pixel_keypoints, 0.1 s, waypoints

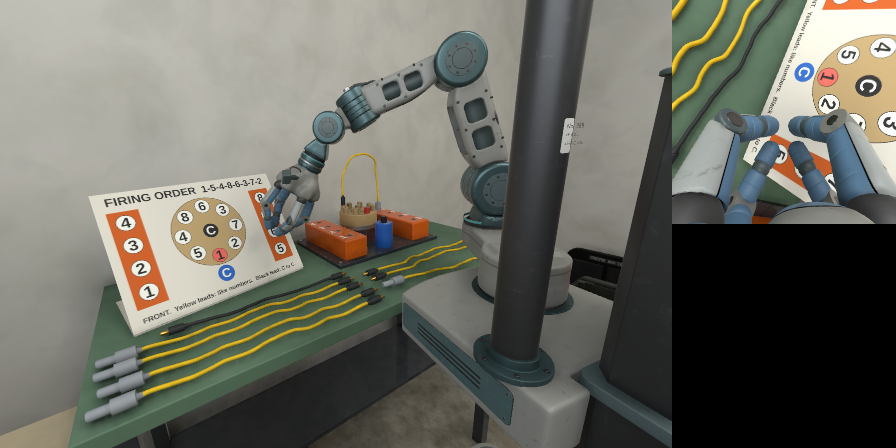R -143 3 739, -49 84 24, -40 -47 79, 22, tips 0 -21 158, 20 0 158, 0 20 157, -21 0 157. Base. Camera 355, -5 -96 -27

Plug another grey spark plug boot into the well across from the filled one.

R442461432414532398414524413t500500500i500500500m500500500r499500500 B501500500
